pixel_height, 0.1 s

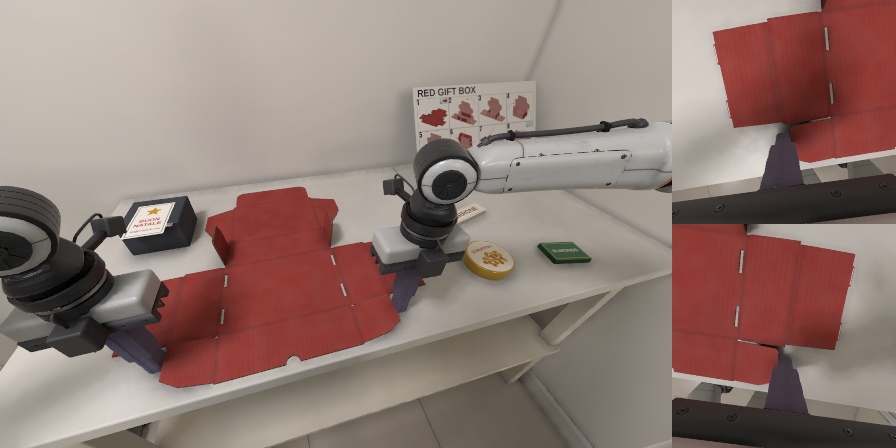R 114 395 262, -4 100 -1, 97 4 25, 0. L -269 396 164, 4 100 1, 97 -4 25, 0. Base. Head -16 39. Camera 412, 0 63 78, 100 0 0

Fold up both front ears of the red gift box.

R396300025500501503500 L157356024501500497500 B500500500
